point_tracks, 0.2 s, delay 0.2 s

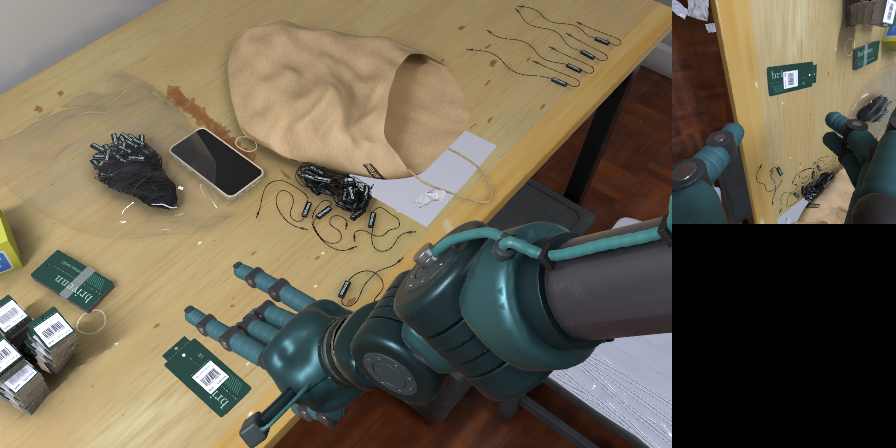R -62 150 731, -49 27 83, -60 -79 -9, 75, tips 0 -48 145, 35 99 133, 12 46 147, -12 46 147, -35 102 129. Camera 799, 0 -62 -78
0: (330.9, 355.1, 0.632)
1: (302.8, 404.7, 0.735)
2: (246.3, 333.1, 0.727)
3: (0.000, -0.048, 0.145)
4: (0.035, 0.099, 0.133)
5: (0.012, 0.046, 0.147)
6: (-0.012, 0.046, 0.147)
7: (-0.035, 0.102, 0.129)

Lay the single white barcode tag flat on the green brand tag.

done
